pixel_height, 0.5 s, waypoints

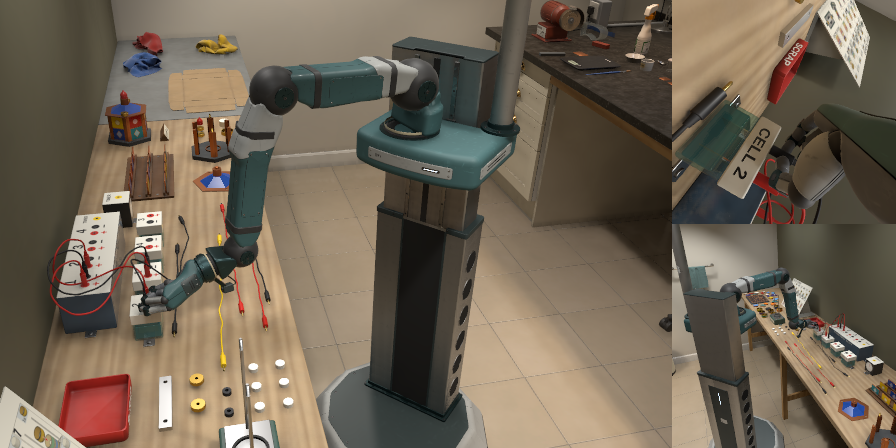R -406 856 1134, -94 30 14, -15 -1 -99, 0, tips 18 38 105, 19 58 106, 6 45 63. Base. Camera 947, 1 50 86, 100 -1 0

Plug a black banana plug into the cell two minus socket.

R143305075501500499500t503520486i504480487m500500500 B500500500
